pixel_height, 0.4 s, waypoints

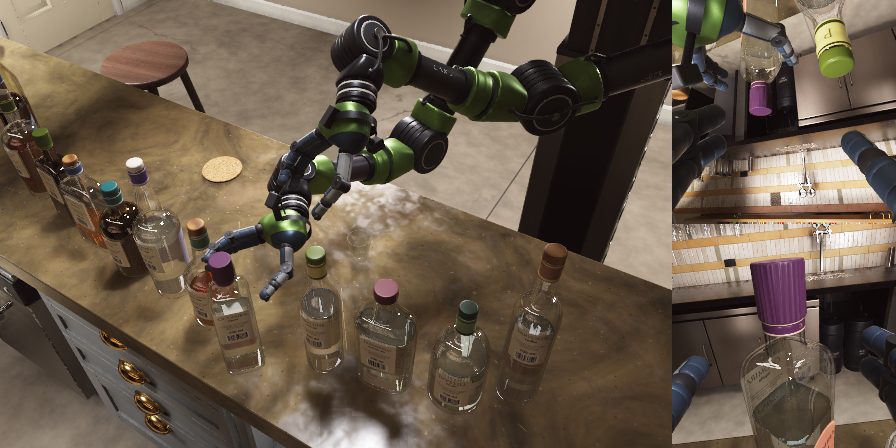R -191 753 664, -59 7 -80, -81 0 59, 106, tips 0 -62 146, 12 61 147, -12 61 147. L -73 606 694, -57 71 -42, 49 -12 -86, 80, tips 0 49 146, 12 -48 147, -12 -48 147. Camera 959, -3 70 72, 100 4 0

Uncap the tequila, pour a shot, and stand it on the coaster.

R222311161500500500503t500498500i500501500m500501500 L304192353500500500501t500500500i500500500m500500500
